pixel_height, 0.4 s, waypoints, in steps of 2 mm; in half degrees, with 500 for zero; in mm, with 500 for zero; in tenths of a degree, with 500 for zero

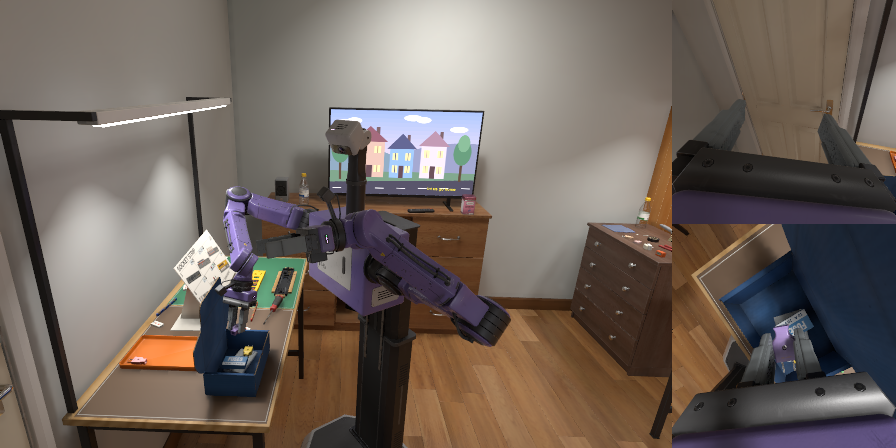R -300 735 1123, -10 96 -26, -93 0 37, 27. L -127 302 734, -93 7 -37, -34 30 89, 94. Base. Camera 1687, 1 32 95, 100 -2 0

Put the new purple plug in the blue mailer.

R238348435500497500473 L266247692 B500500500
